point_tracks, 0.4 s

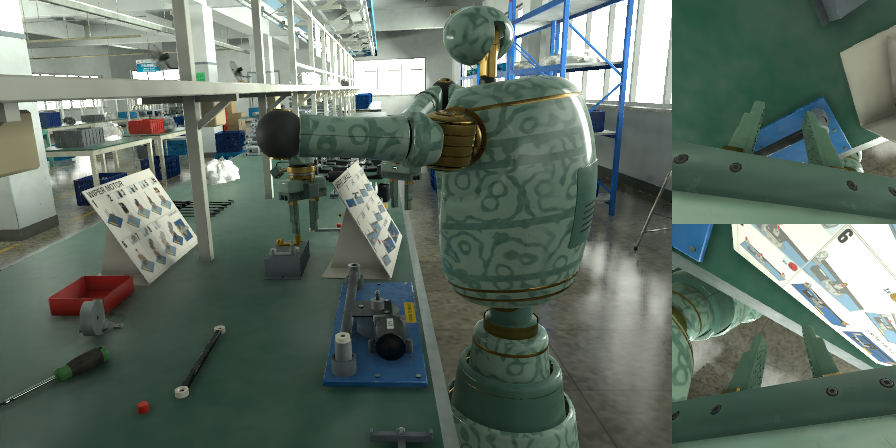R 184 -55 1491, 3 97 23, -64 -16 75, 41. L -76 8 1303, 4 97 22, 77 -17 61, 43. Base. Camera 500, -4 -97 -25
0: (400.1, 160.9, 1.463)
1: (408.4, 204.9, 1.468)
2: (392.6, 202.1, 1.514)
10: (301.2, 177.7, 1.277)
11: (314.3, 223.8, 1.322)
12: (293.5, 228.4, 1.284)
base: (0.000, 0.000, 0.000)

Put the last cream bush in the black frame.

0: (400.3, 160.8, 1.463)
1: (408.5, 204.8, 1.468)
2: (392.7, 202.0, 1.514)
10: (286.8, 179.3, 1.369)
11: (301.0, 223.2, 1.406)
12: (277.4, 225.5, 1.389)
